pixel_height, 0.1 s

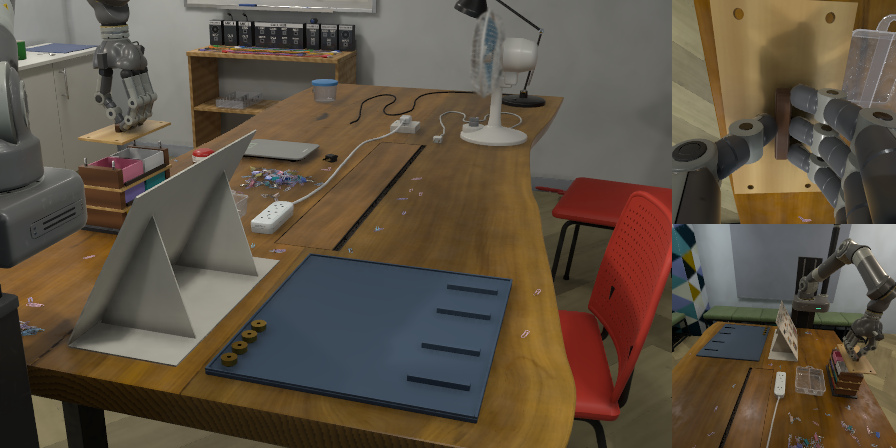R -469 386 1699, 4 100 -1, 94 -4 -33, 8, tips 0 -18 176, 30 13 178, 0 14 178, -30 15 178. Base. Camera 609, 0 35 94, 100 0 0

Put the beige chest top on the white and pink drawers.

R119120213501500500492t500519492i500489495m500490497r500491497 B500500500
